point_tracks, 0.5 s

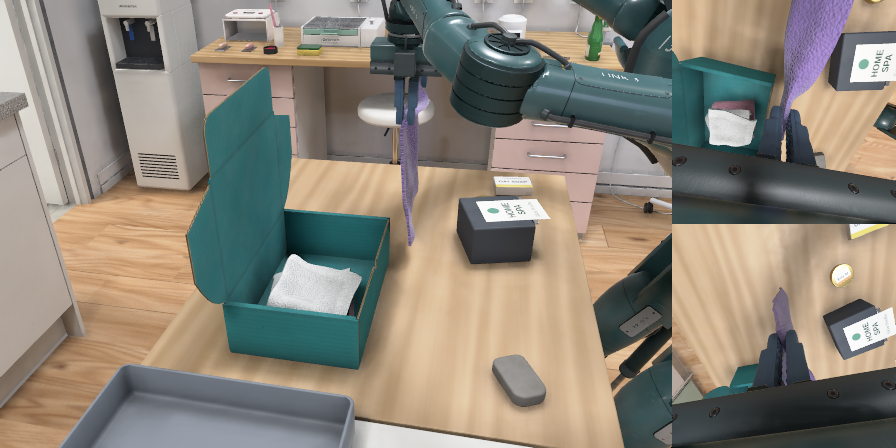R 158 -272 1146, 2 87 50, 98 9 -20, 7. L 113 -175 984, 2 87 50, 98 9 -20, 7. Base. Camera 1411, -3 -87 -50
0: (421.3, 13.3, 1.086)
1: (411.2, 78.9, 1.148)
2: (425.3, 79.5, 1.143)
10: (407.4, 40.0, 0.924)
11: (412.8, 115.6, 0.981)
12: (396.4, 114.7, 0.986)
base: (0.000, 0.000, 0.000)

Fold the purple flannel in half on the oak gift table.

0: (428.0, 16.6, 1.023)
1: (417.0, 85.8, 1.085)
2: (432.5, 86.5, 1.079)
10: (414.5, 46.6, 0.861)
11: (420.5, 127.1, 0.917)
12: (402.2, 126.1, 0.923)
